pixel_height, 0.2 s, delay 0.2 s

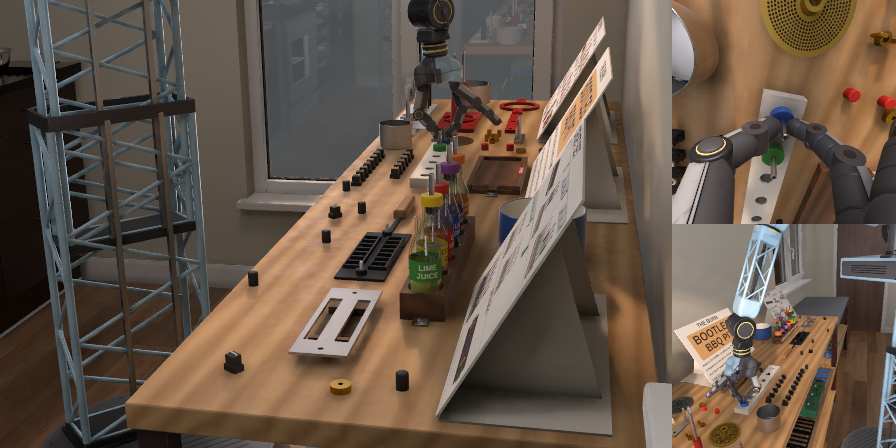R 240 487 2307, 10 99 0, 99 -10 -6, 6, tips 0 -16 176, 30 122 160, 0 13 178, -30 124 157. Base. Camera 546, -1 30 96, 100 3 0

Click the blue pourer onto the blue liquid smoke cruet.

R442119082500500500494t500526486i500496504m500460475r500494506
